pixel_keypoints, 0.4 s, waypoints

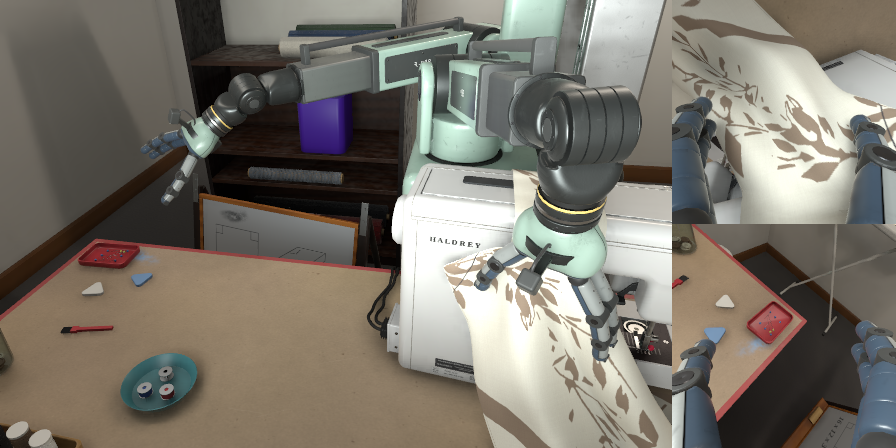R -360 -104 1003, -77 62 17, -43 -70 57, 126, tips 0 -75 145, 12 74 146, -12 74 146. L 237 99 572, 11 73 67, -73 -39 55, 126, tips 0 73 146, 12 -74 147, -12 -74 147. Camera 573, -4 -87 -50

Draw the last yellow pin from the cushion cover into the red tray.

R380348495346440495329373496t500500500i500500500m500500500 L741517489661585491785678489t500501500
